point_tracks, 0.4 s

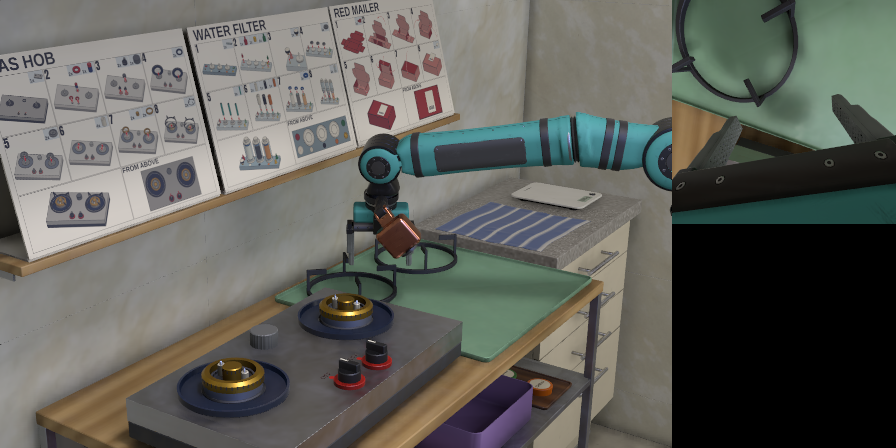R 91 71 2044, 0 89 45, 100 1 -2, 108. Camera 831, 0 -95 -31
0: (380.1, 205.2, 1.990)
1: (348.3, 257.0, 2.046)
2: (409.9, 257.6, 2.043)

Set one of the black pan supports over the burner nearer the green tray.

0: (390.1, 205.2, 2.087)
1: (357.9, 254.1, 2.141)
2: (415.4, 250.9, 2.159)
